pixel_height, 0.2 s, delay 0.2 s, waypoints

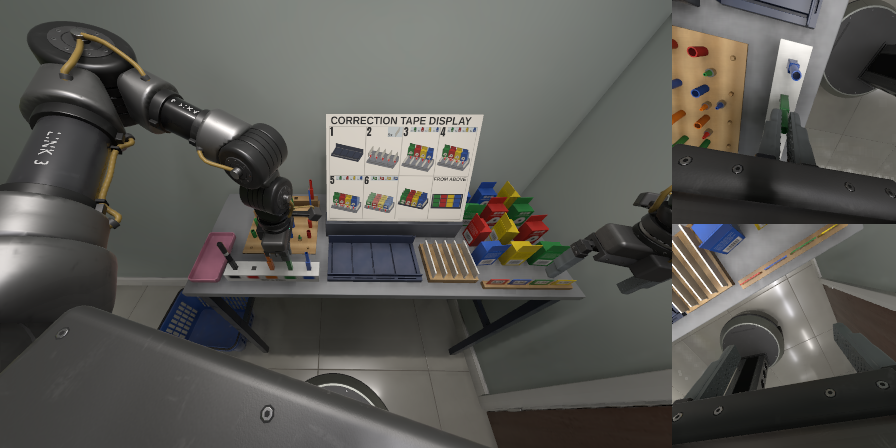R 478 387 198, 0 100 0, 96 0 -27, 110. L -128 487 317, 0 100 0, -2 0 -100, 9. Camera 598, 0 76 65, 100 0 0

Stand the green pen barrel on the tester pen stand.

R589278210 L286254105500499500491
